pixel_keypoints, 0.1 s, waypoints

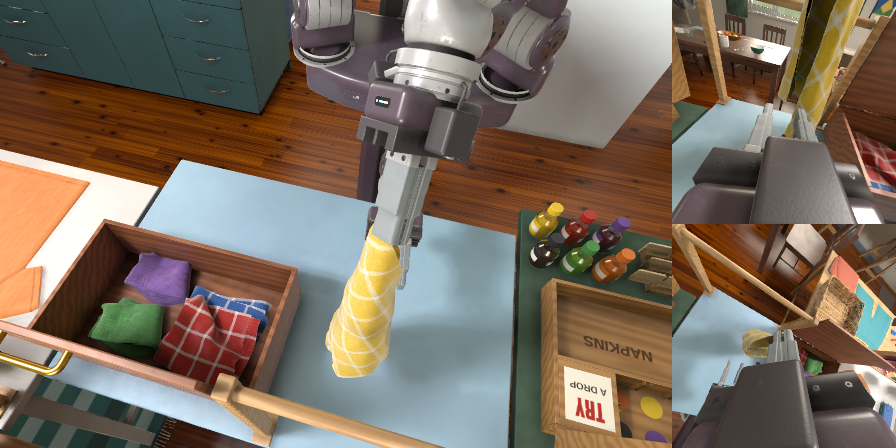R 53 4 382, -22 93 30, -81 0 -58, 2. L 89 93 689, -14 91 -39, -99 -13 6, 32. Base. Camera 1657, 1 -55 -84

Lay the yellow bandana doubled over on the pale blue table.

R591310502561504497548505503 L559496488539590489567596489 B500500500
